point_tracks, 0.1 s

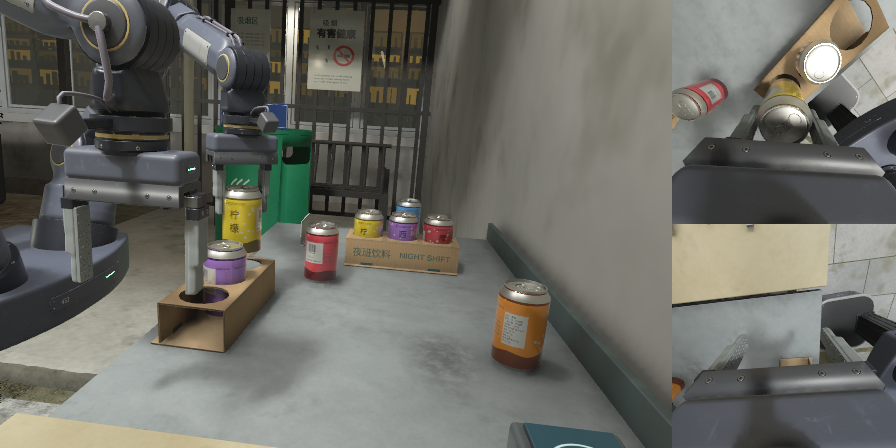R -194 49 475, -6 97 22, -99 -9 13, 106. L -162 -31 836, -6 98 21, -85 6 -52, 65. Base. Camera 1142, 6 -98 -21
0: (132.4, 149.2, 0.450)
1: (197.9, 279.5, 0.467)
2: (77.1, 266.7, 0.483)
10: (241.7, 133.9, 0.811)
11: (216.3, 205.8, 0.814)
12: (263.5, 203.7, 0.859)
base: (0.000, 0.000, 0.000)

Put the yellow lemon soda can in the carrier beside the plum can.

0: (132.6, 149.2, 0.450)
1: (197.9, 279.4, 0.468)
2: (77.1, 266.5, 0.484)
10: (241.1, 133.4, 0.807)
11: (217.3, 205.5, 0.812)
12: (261.4, 203.6, 0.853)
